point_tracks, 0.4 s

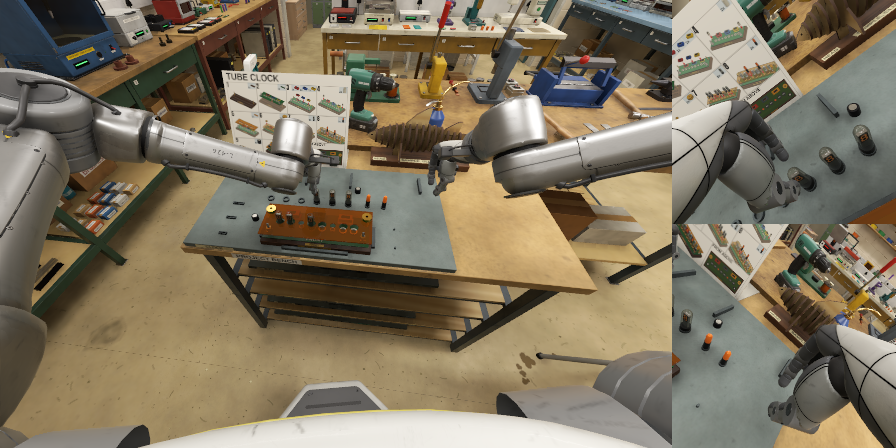R 243 -96 589, 0 65 76, -6 -76 64, 10, tips 15 32 134, 17 70 135, 7 47 80, -11 43 71. L -60 -116 706, 0 64 77, -11 76 -64, 15, tips 15 -29 134, 16 -73 135, 6 -47 80, -11 -44 71. Base. Head -4 50. Camera 557, 0 -64 -77
0: (451.8, 139.9, 0.498)
1: (435.5, 188.3, 0.579)
2: (431.5, 180.2, 0.599)
3: (0.015, 0.032, 0.134)
4: (0.017, 0.070, 0.135)
5: (0.007, 0.047, 0.080)
6: (-0.011, 0.043, 0.071)
10: (311.5, 148.1, 0.614)
11: (313.6, 187.9, 0.694)
12: (315.5, 180.1, 0.717)
13: (0.015, -0.029, 0.134)
14: (0.016, -0.073, 0.135)
15: (0.006, -0.047, 0.080)
16: (-0.011, -0.044, 0.071)
base: (0.000, 0.000, 0.000)
head: (-0.071, 0.868)

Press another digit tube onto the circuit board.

0: (451.7, 139.9, 0.498)
1: (435.4, 188.3, 0.580)
2: (431.4, 180.1, 0.599)
3: (0.015, 0.031, 0.134)
4: (0.016, 0.070, 0.135)
5: (0.006, 0.047, 0.080)
10: (312.1, 155.2, 0.630)
11: (314.1, 193.2, 0.711)
12: (315.9, 185.6, 0.733)
15: (0.007, -0.047, 0.080)
